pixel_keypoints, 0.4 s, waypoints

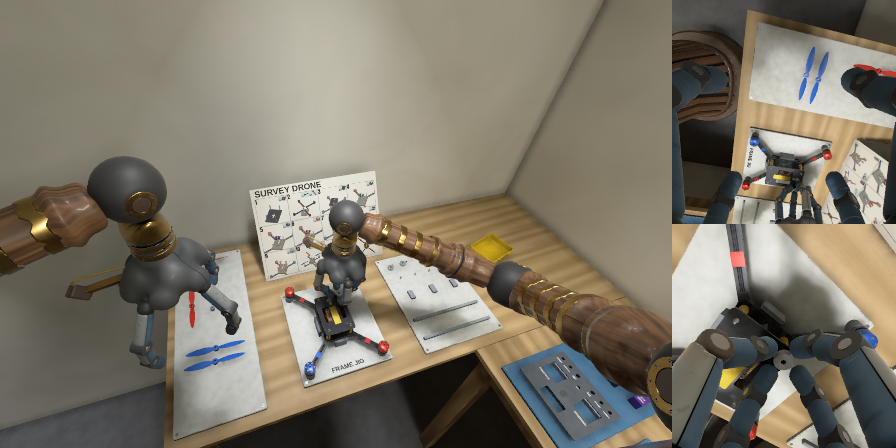R 9 194 922, -5 74 67, 96 -14 23, 26, tips 0 -23 179, 22 -1 179, 0 22 179, -22 -1 179. L -271 166 584, -6 74 67, -97 -20 13, 150, tips 0 85 179, 85 0 179, 0 -85 179, -85 0 179. Base. Camera 852, 6 -73 -68

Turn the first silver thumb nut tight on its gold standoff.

R505558498497608486508589511t500499500i502500500m500502500r498501500 L332572500309618500395652499t500500500i500500500m500500500r500500500 B500500500
